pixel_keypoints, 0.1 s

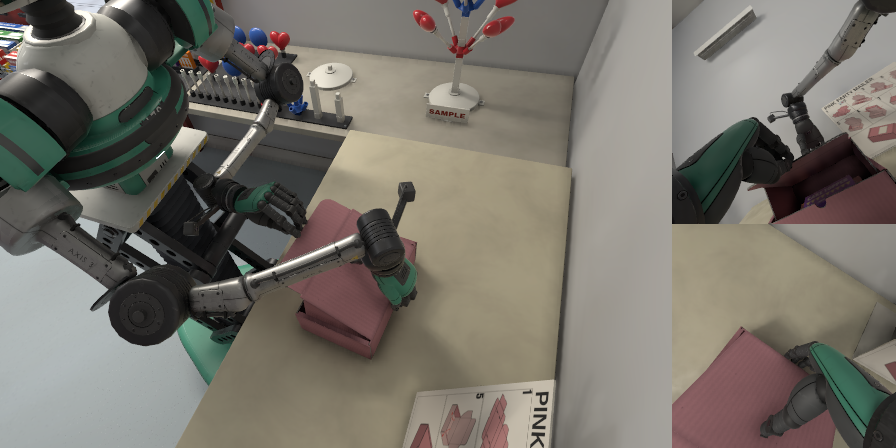R 79 96 765, -38 18 91, 82 52 24, 96, tips 15 -9 124, 21 106 124, 4 107 125, -13 105 121, -28 102 104. L -80 14 771, 81 58 7, -36 39 85, 0, tips 14 -44 124, 21 -52 126, 4 -48 122, -12 -51 122, -28 -53 109. Base. Camera 773, -11 -60 -79

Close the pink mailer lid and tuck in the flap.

R572565505516551505559592503t500500500i500491503m500490502r500497501l500501500 L412462509463516502464510502t502485494i499509496m500500501r500500500l500500500 B500500500
